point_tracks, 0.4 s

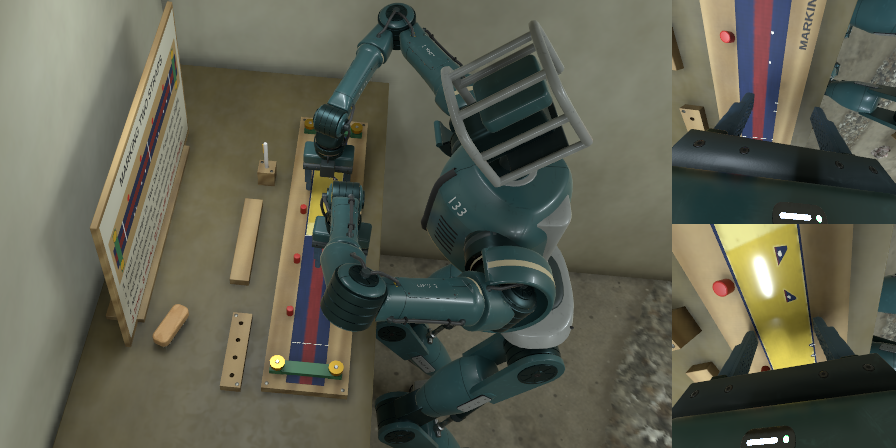R -20 -89 1894, -5 63 78, 100 9 -2, 75. L 7 82 1665, -5 62 78, 99 15 -6, 76. Base. Camera 2262, 5 -62 -78
0: (328.3, 149.0, 1.800)
1: (306.0, 182.9, 1.894)
2: (346.5, 186.7, 1.893)
10: (341.6, 226.9, 1.571)
11: (361.5, 266.7, 1.662)
12: (315.3, 259.4, 1.668)
base: (0.000, 0.000, 0.000)

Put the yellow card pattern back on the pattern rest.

0: (328.1, 150.7, 1.804)
1: (305.9, 184.5, 1.899)
2: (346.3, 188.2, 1.897)
10: (341.6, 226.8, 1.571)
11: (361.4, 266.7, 1.662)
12: (315.3, 259.4, 1.668)
